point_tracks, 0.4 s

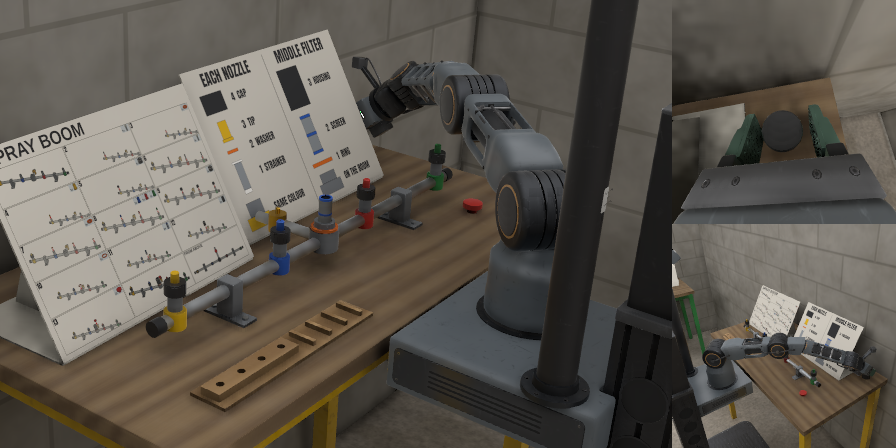R 23 -194 2275, -65 38 65, 58 -30 76, 57. Base. Camera 798, 5 -91 -41
0: (386.6, 100.4, 2.196)
1: (335.3, 131.8, 2.246)
2: (357.1, 123.0, 2.304)
base: (0.000, 0.000, 0.000)

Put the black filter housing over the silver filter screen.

0: (386.6, 100.4, 2.196)
1: (341.0, 129.4, 2.261)
2: (351.7, 125.1, 2.289)
